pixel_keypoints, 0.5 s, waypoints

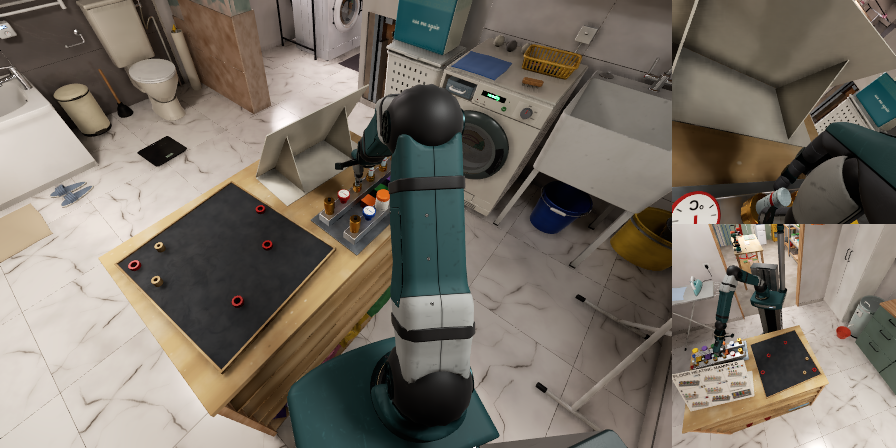R 69 -148 972, 0 62 79, -7 -79 61, 9, tips 15 31 124, 16 64 125, 7 45 69. Base. Head -18 52. Camera 778, 0 -62 -79

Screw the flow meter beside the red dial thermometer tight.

R523384499521432503520426496t497517499i506484497m500500499 B500500500
